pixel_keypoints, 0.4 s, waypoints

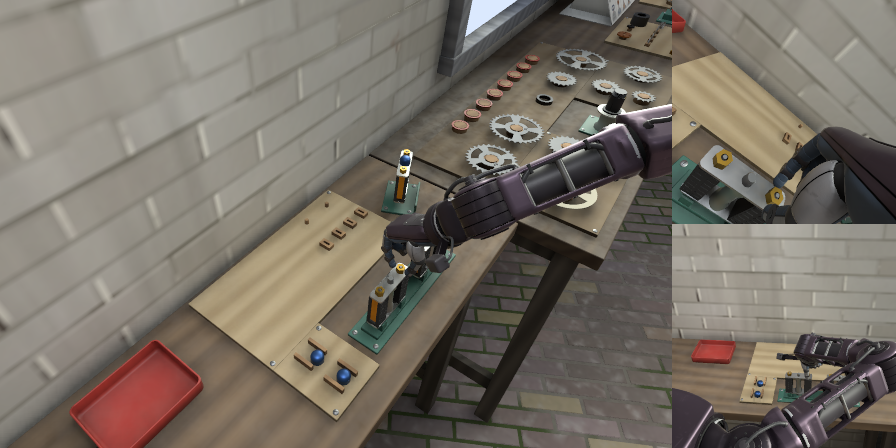R 102 66 741, -1 71 70, -73 -48 48, 9, tips 11 23 104, 15 53 106, 6 38 58, -8 34 53, -18 34 48. Base. Camera 1536, 1 -71 -70

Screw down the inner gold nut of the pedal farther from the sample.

R572478500568566503558555497t494510499i507490498m500500500r500500500l500500500
